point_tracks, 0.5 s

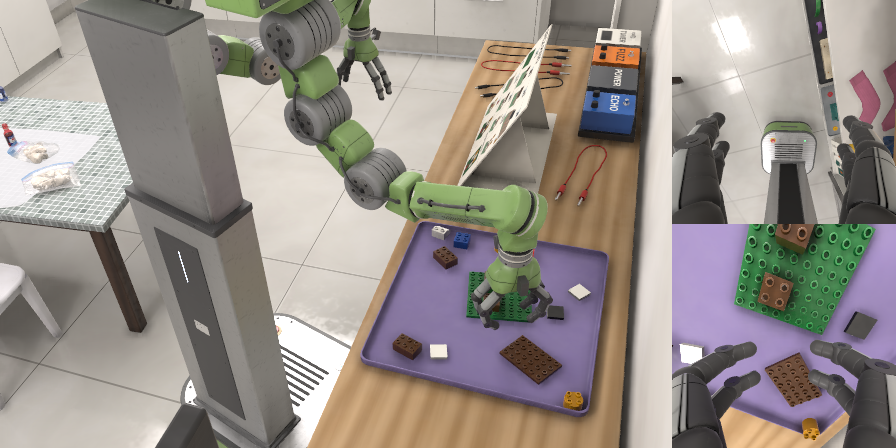R 331 176 1335, 9 78 62, 98 -18 8, 55, tips 18 -36 137, 18 35 138, -18 35 138, -18 -35 138. L 76 -385 1962, 9 77 64, 79 34 -51, 126, tips 18 74 147, 18 -74 147, -18 -74 147, -18 74 147. Base. Camera 1068, -9 -77 -64
0: (512.8, 268.6, 1.261)
1: (489.6, 319.0, 1.332)
2: (527.3, 311.6, 1.338)
3: (0.018, -0.036, 0.137)
4: (0.018, 0.035, 0.138)
5: (-0.018, 0.035, 0.138)
6: (-0.018, -0.035, 0.138)
10: (359.2, 45.8, 1.886)
11: (383.5, 91.8, 1.925)
12: (341.2, 79.6, 2.000)
13: (0.018, 0.074, 0.147)
14: (0.018, -0.074, 0.147)
15: (-0.018, -0.074, 0.147)
16: (-0.018, 0.074, 0.147)
base: (0.000, 0.000, 0.000)

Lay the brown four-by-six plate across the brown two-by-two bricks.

0: (537.7, 298.9, 1.214)
1: (516.5, 355.2, 1.274)
2: (545.9, 334.1, 1.305)
3: (0.018, -0.037, 0.137)
4: (0.018, 0.038, 0.138)
5: (-0.018, 0.038, 0.138)
6: (-0.018, -0.038, 0.138)
10: (359.7, 46.1, 1.885)
11: (383.9, 92.1, 1.924)
12: (341.6, 79.7, 1.999)
